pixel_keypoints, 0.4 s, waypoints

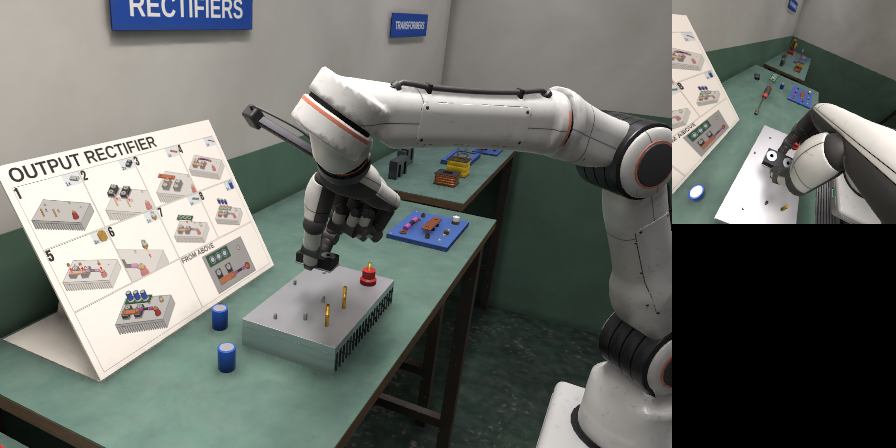R -23 40 846, -28 83 49, 46 -33 82, 12, tips 22 43 177, 24 87 178, 9 64 89, -15 61 80, -31 60 72. Base. Camera 476, 6 -93 -36

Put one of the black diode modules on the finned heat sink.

R512469442484580450491572440t503528491i503473490m500500500r501500499l501500500 B500500500
